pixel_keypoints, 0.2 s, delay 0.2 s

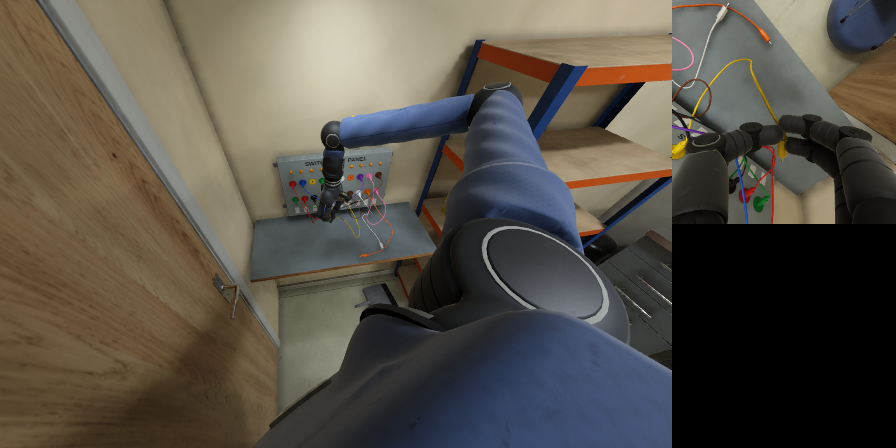R -22 -31 966, -5 67 74, -59 57 -56, 0, tips 0 -12 159, 15 3 158, -15 12 161. Base. Head -44 46. Camera 913, 0 -69 -73

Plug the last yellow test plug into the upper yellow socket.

R482422501485456498481457505t500519487i500489492m500479488 B500500500
